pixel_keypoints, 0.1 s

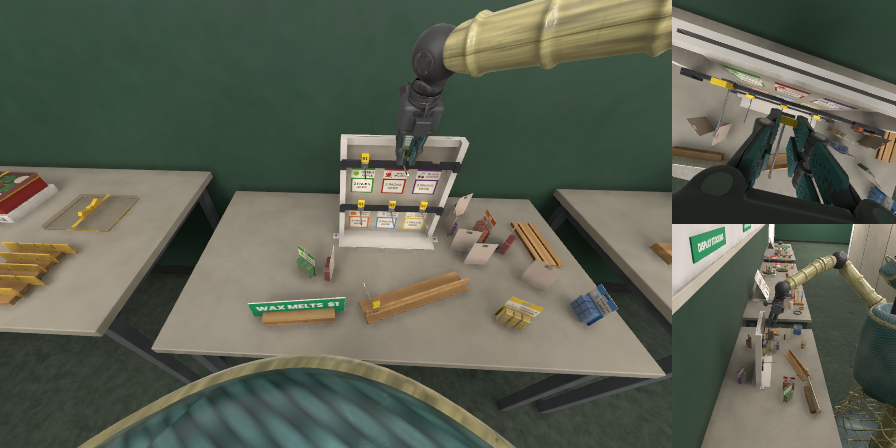R 179 -180 637, 0 50 86, 100 3 -2, 19. Base. Head 33 45. Camera 693, 0 -71 -71

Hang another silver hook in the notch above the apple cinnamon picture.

R581329516562391513574392513 B500500500
